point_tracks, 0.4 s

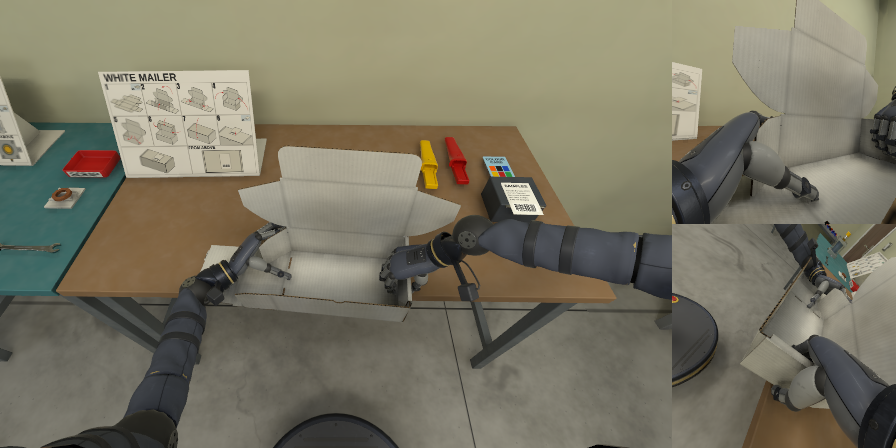R 151 148 707, 5 62 78, -99 -5 10, 24, tips 15 27 124, 21 67 126, 4 66 125, -12 67 121, -28 69 109. L -119 65 761, 88 8 46, -11 99 4, 96, tips 31 13 122, 21 -107 124, 4 -106 125, -12 -107 122, -28 -105 102. Base. Head 0 52. Camera 1482, 0 -62 -79
0: (408.5, 260.0, 0.613)
1: (410.9, 288.3, 0.704)
2: (391.4, 287.0, 0.709)
3: (0.015, 0.027, 0.124)
4: (0.021, 0.067, 0.126)
5: (0.004, 0.066, 0.125)
6: (-0.012, 0.067, 0.121)
7: (-0.028, 0.069, 0.109)
10: (236.6, 247.2, 0.705)
11: (284.2, 272.8, 0.763)
12: (289.3, 226.2, 0.759)
13: (0.031, 0.013, 0.122)
14: (0.021, -0.107, 0.124)
15: (0.004, -0.106, 0.125)
16: (-0.012, -0.107, 0.122)
17: (-0.028, -0.105, 0.102)
base: (0.000, 0.000, 0.000)
head: (0.000, 0.908)

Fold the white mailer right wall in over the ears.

0: (409.0, 260.2, 0.617)
1: (407.5, 288.1, 0.710)
2: (394.9, 287.2, 0.712)
3: (0.015, 0.036, 0.125)
4: (0.021, 0.056, 0.126)
5: (0.004, 0.057, 0.126)
6: (-0.012, 0.060, 0.121)
7: (-0.028, 0.059, 0.109)
10: (239.1, 251.1, 0.714)
11: (285.5, 275.6, 0.775)
12: (291.0, 230.1, 0.767)
13: (-0.003, 0.021, 0.116)
14: (0.022, -0.109, 0.122)
15: (0.004, -0.107, 0.125)
16: (-0.012, -0.107, 0.121)
head: (0.003, 0.905)
